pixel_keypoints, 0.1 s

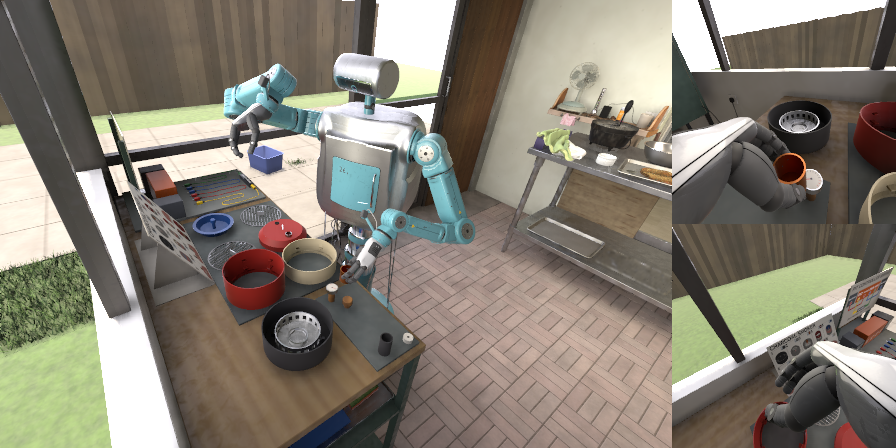R -255 -204 915, 1 98 -17, -93 8 37, 26, tips 15 26 124, 21 67 125, 4 67 125. L 37 153 1051, -60 61 52, 18 -53 83, 37, tips 15 -20 124, 21 -72 125, 4 -72 126. Base. Camera 832, 5 -84 -55

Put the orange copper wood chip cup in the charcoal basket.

R410330500416387498401391501t500500500i500500500m500500500 L527542458503569453501582463t502483496i500512498m500508498
